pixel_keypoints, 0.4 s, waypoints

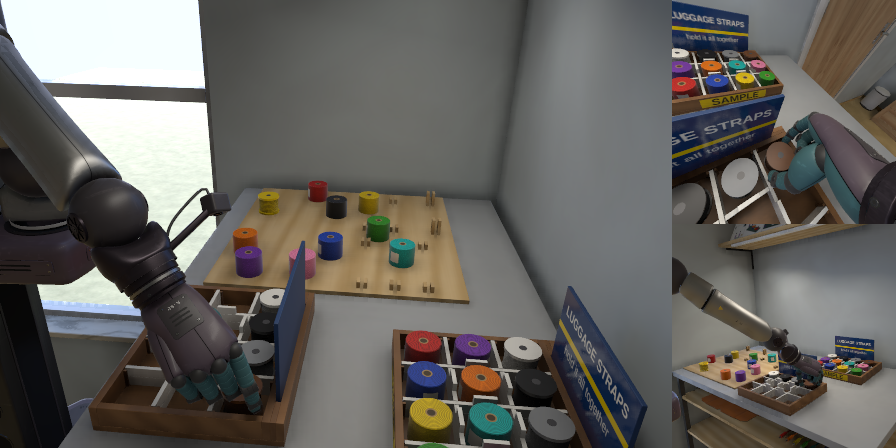R -108 183 581, 26 78 57, 58 35 -74, 31, tips 15 15 125, 14 77 126, 7 45 64, -10 42 57, -22 41 53. Base. Camera 455, 2 -91 -41

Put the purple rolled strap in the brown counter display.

R354590498389687495407721501t500501500i500500500m500499509r500500503l501499505
